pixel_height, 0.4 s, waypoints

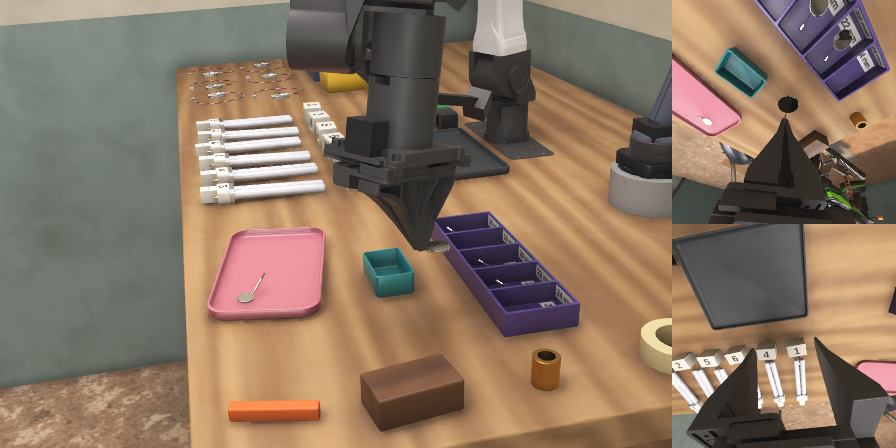R 64 251 998, 3 100 0, 25 -1 -97, 75. L 62 289 619, -12 99 -12, 69 0 -72, 1. Camera 368, -2 40 92, 100 5 0

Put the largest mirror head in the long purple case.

R393093117500500500500 L504248073500553500499
